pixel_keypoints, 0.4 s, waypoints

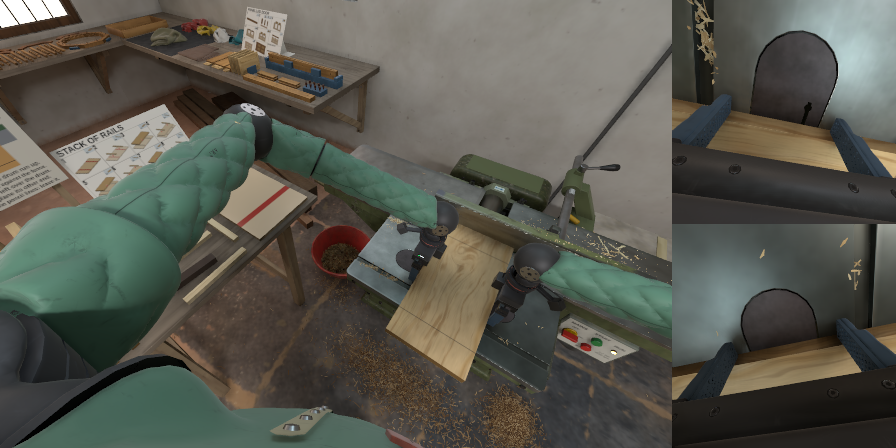R 450 223 769, 2 66 75, -59 62 -53, 110. L 263 122 858, 0 65 76, 59 -61 53, 110. Base. Head 16 49. Camera 1581, -1 -65 -76

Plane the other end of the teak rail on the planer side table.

R662572525650581520637630528 L582513517583529514565571515 B500500500 E499499
